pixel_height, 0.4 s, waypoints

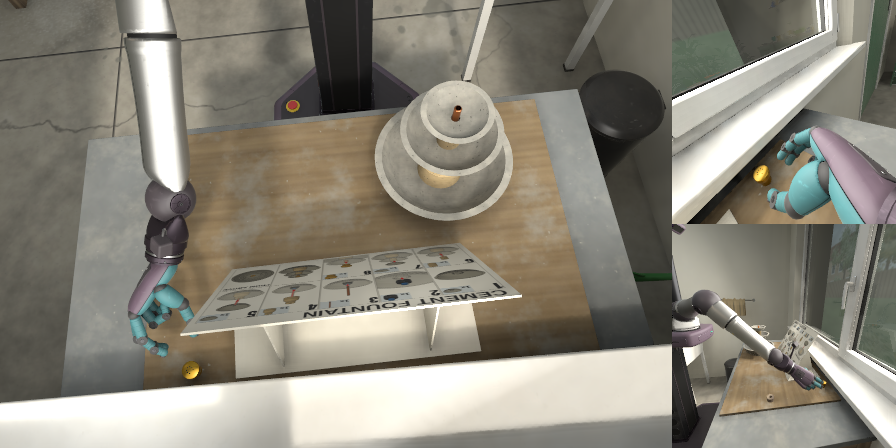R -316 804 95, 39 63 -67, -88 3 -48, 40, tips 15 19 124, 23 74 125, 7 74 125, -10 40 66, -21 39 60. Base. Camera 871, -6 94 34, 100 6 0

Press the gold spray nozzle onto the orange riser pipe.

R179346059500501500499t500501500i500500500m500500500r499500500l500500500 B500500500
